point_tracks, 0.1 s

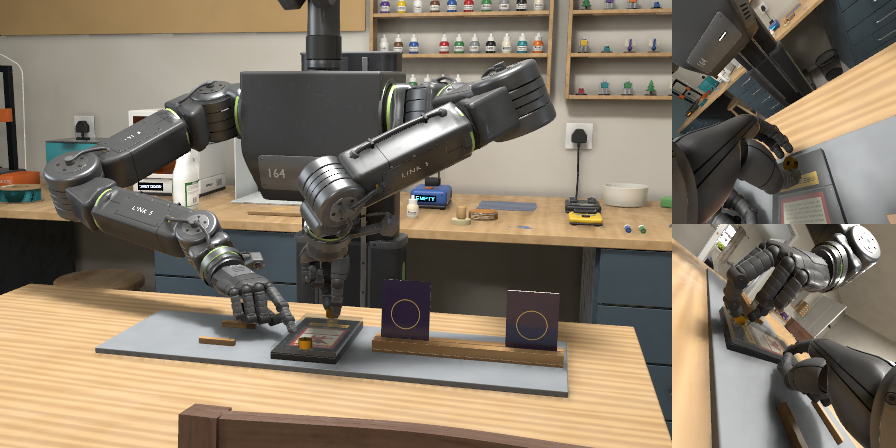R -95 157 1139, 26 94 -21, 51 -32 -80, 0, tips 28 65 79, 24 92 102, 4 34 54, -8 32 50, -19 31 46. L -3 115 1168, 0 99 17, 9 17 -98, 23, tips 14 -22 104, 20 -56 105, 4 -58 104, -8 -35 50, -18 -34 45. Base. Camera 354, 0 -99 -17
0: (245.0, 254.1, 1.164)
1: (262.7, 338.4, 1.147)
2: (269.1, 335.3, 1.131)
3: (0.028, 0.065, 0.079)
4: (0.024, 0.092, 0.102)
5: (0.004, 0.034, 0.054)
6: (-0.008, 0.032, 0.050)
7: (-0.019, 0.031, 0.046)
10: (333.2, 220.9, 1.147)
11: (334.4, 308.8, 1.147)
12: (331.6, 300.8, 1.188)
13: (0.014, -0.022, 0.104)
14: (0.020, -0.056, 0.105)
15: (0.004, -0.058, 0.104)
16: (-0.008, -0.035, 0.050)
17: (-0.018, -0.034, 0.045)
base: (0.000, 0.000, 0.000)

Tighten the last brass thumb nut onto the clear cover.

0: (245.9, 257.6, 1.163)
1: (262.4, 342.3, 1.148)
2: (268.9, 339.7, 1.132)
3: (0.027, 0.066, 0.079)
4: (0.022, 0.075, 0.106)
6: (-0.008, 0.031, 0.050)
10: (333.0, 220.7, 1.147)
11: (336.5, 308.7, 1.146)
12: (329.2, 300.3, 1.189)
13: (0.013, -0.020, 0.104)
14: (0.020, -0.058, 0.106)
15: (0.005, -0.058, 0.105)
16: (-0.008, -0.035, 0.052)
17: (-0.018, -0.034, 0.048)
